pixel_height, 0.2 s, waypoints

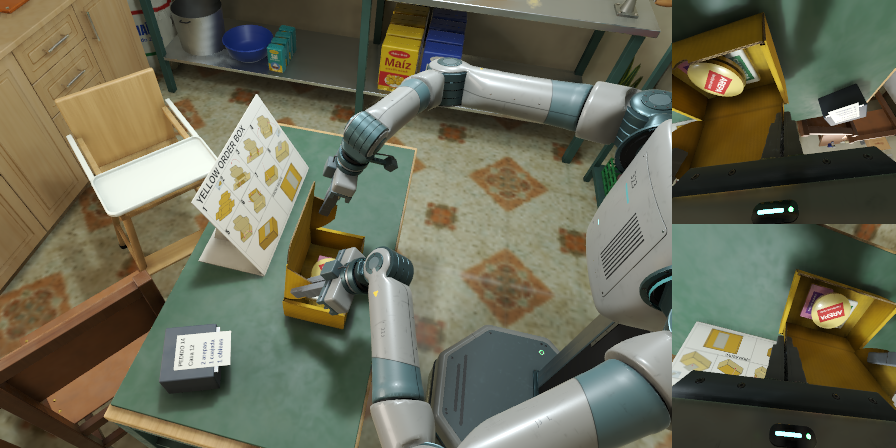R -7 832 694, -30 95 5, -12 2 -99, 2. L -61 865 489, -66 71 24, -35 -1 -94, 2. Base. Camera 1004, 2 79 61, 100 -2 0

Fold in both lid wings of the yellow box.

R323211168500519508498 L296289136503481505498
